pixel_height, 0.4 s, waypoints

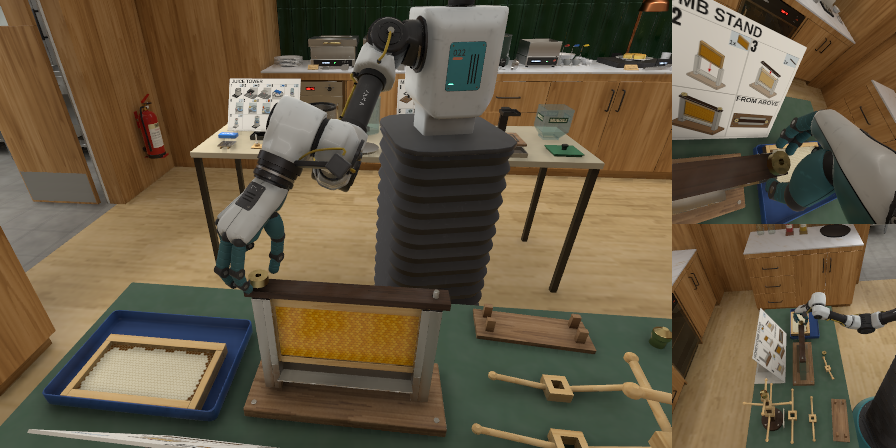R -120 348 454, 0 100 1, -68 0 -74, 39, tips 15 20 124, 24 74 125, 6 73 125, -10 40 61, -21 39 56. Base. Camera 599, -1 50 87, 100 2 0

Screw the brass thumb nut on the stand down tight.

R258273251500397499492t500505500i500496500m501496500r500500505l500500503 B500500500
